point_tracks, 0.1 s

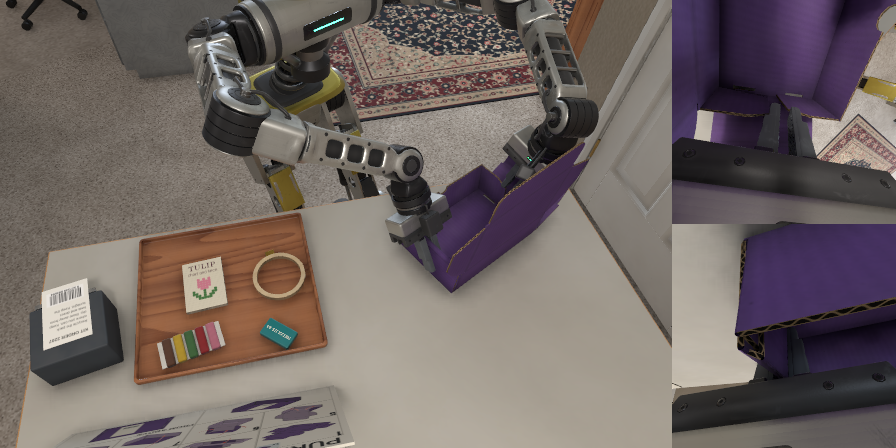R 183 72 930, 35 85 40, 80 -49 35, 9. L 350 -76 983, -16 46 87, -58 -76 29, 11. Base. Camera 822, -2 -60 -80
0: (414.0, 206.6, 0.882)
1: (426.1, 265.4, 0.925)
2: (437.5, 257.4, 0.935)
10: (542.6, 149.3, 0.878)
11: (505.2, 179.1, 0.987)
12: (516.0, 190.6, 0.978)
base: (0.000, 0.000, 0.000)

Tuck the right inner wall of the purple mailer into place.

0: (413.0, 212.2, 0.891)
1: (424.9, 269.9, 0.935)
2: (435.7, 262.2, 0.945)
10: (542.2, 151.3, 0.881)
11: (504.7, 180.4, 0.990)
12: (515.6, 192.1, 0.981)
